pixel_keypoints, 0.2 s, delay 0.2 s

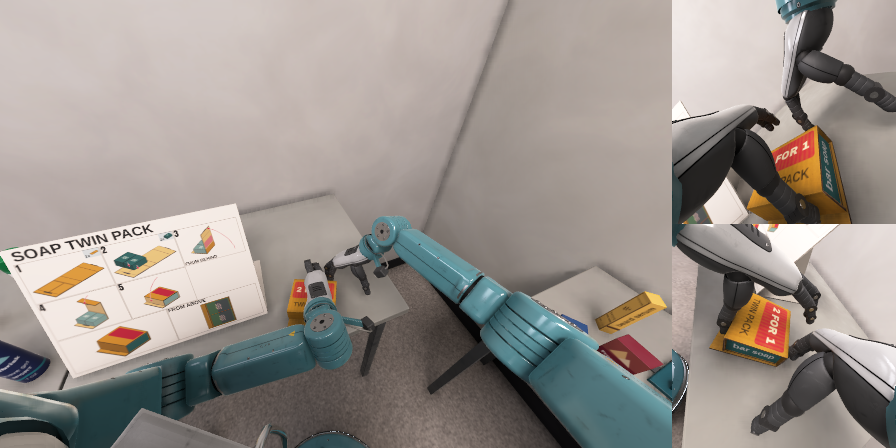R 31 171 628, 4 86 51, -91 -18 37, 96, tips 15 -12 123, 21 95 127, 4 107 125. L -49 179 593, -12 43 90, 27 88 -39, 96, tips 15 23 116, 21 -117 117, 4 -118 118. Base. Head 14 43. Camera 584, 0 -73 -68

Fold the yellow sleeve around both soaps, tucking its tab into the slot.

R509540499530599499492582498t500500500i502497500m500499500 L483589496486635498476570496t503495502i501499500m500500500 B500500500 E500500
